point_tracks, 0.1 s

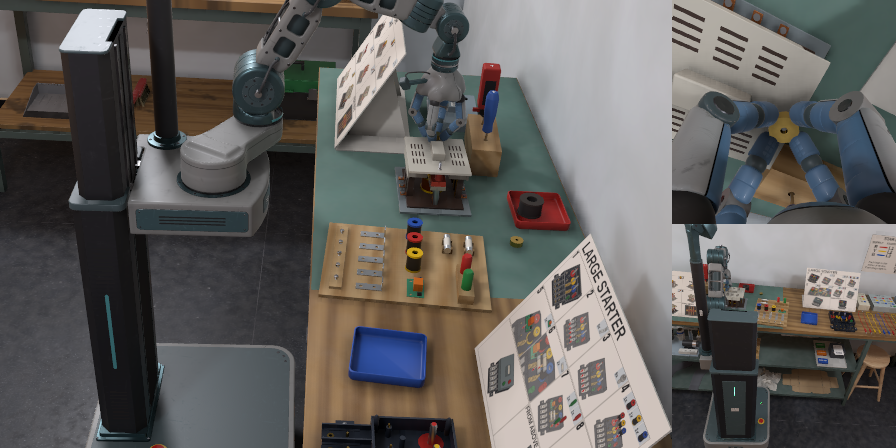R 227 -212 1948, -6 83 56, 35 -51 79, 22, tips 0 -20 157, 20 0 157, 0 21 157, -21 0 157. Base. Camera 1017, 6 -83 -55
0: (440.8, 82.9, 1.881)
1: (431.6, 134.7, 1.931)
2: (436.2, 127.0, 1.964)
3: (0.000, -0.020, 0.157)
4: (0.020, 0.000, 0.157)
5: (0.000, 0.021, 0.157)
6: (-0.021, 0.000, 0.157)
base: (0.000, 0.000, 0.000)

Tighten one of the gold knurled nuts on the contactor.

0: (441.0, 82.8, 1.881)
1: (430.0, 132.4, 1.940)
2: (437.9, 129.2, 1.956)
3: (0.000, -0.007, 0.151)
4: (0.003, 0.000, 0.148)
5: (0.000, 0.002, 0.147)
6: (-0.003, 0.000, 0.148)
